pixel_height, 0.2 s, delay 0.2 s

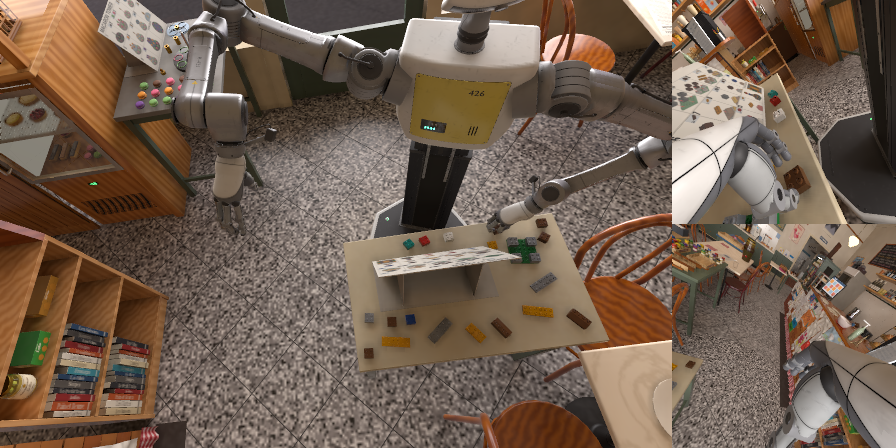R -292 712 423, 0 100 0, -26 0 -96, 104, tips 9 -10 133, 25 112 135, 6 113 135, -11 113 131. L 482 1224 594, 0 100 0, 97 0 24, 40, tips 14 -23 133, 26 -78 135, 7 -79 135, -11 -43 71. Base. Camera 1268, -10 88 46, 99 11 0

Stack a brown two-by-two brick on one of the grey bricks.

R248208556m500500500 L497227023500500500496t500497501i500505500m500504500r500500500 B500500500
